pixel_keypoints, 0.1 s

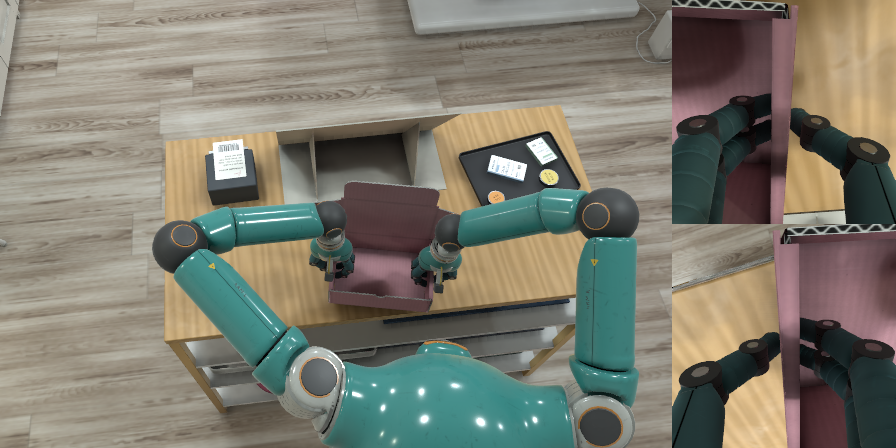R 216 125 1426, -6 46 89, -99 -11 -1, 4, tips 0 -9 144, 12 12 146, -12 12 146. L -7 104 1434, 3 48 88, -99 -8 8, 4, tips 0 10 145, 12 -11 146, -12 -11 146. Base. Camera 2203, 1 -47 -88

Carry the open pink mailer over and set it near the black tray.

R603547500597580500590579500t500518490i500484493m500485493 L494531500492565499500566500t500481489i500517493m500516493 B506492508
